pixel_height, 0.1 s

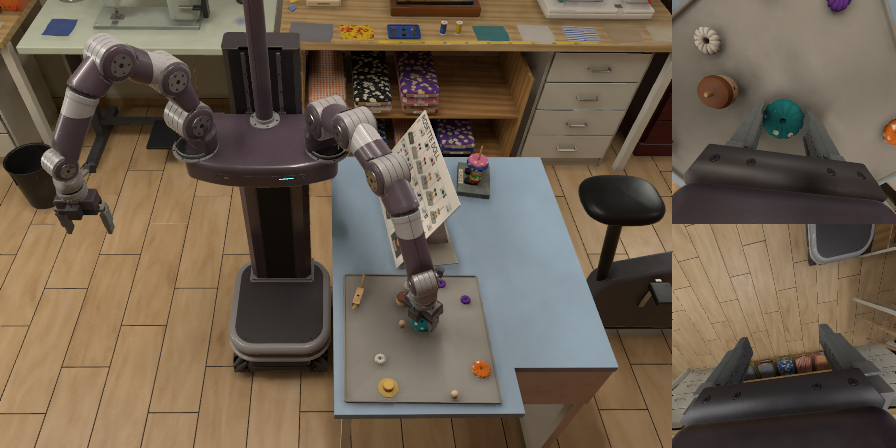R -626 1126 976, 0 100 0, 100 0 1, 94. L 259 1336 835, 14 98 14, 72 -1 -69, 55. Base. Camera 1374, 1 75 66, 100 -1 0

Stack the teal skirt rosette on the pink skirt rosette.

R089226248 L425305080500500500492 B500500500
